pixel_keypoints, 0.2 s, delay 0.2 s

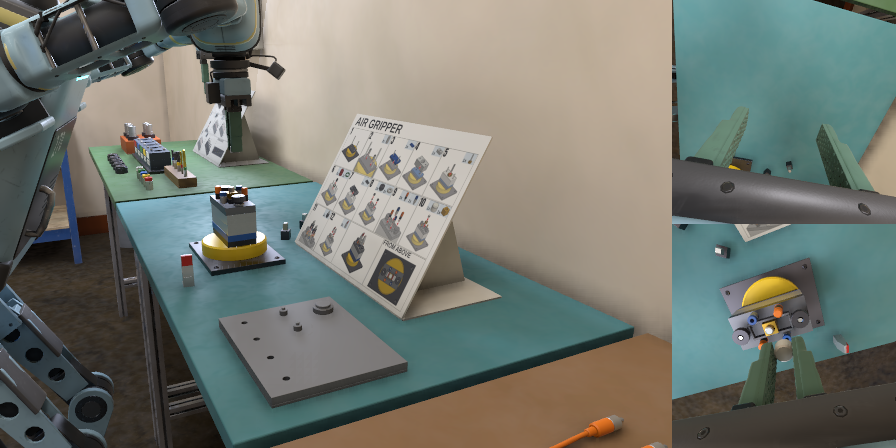R -188 -149 1082, 1 96 28, 36 26 -90, 17. L -289 -345 1479, 1 96 27, 90 -13 42, 68. Base. Camera 381, -1 -96 -28

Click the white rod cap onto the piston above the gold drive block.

R390314528392408520395410535 L383224500403296500369298500
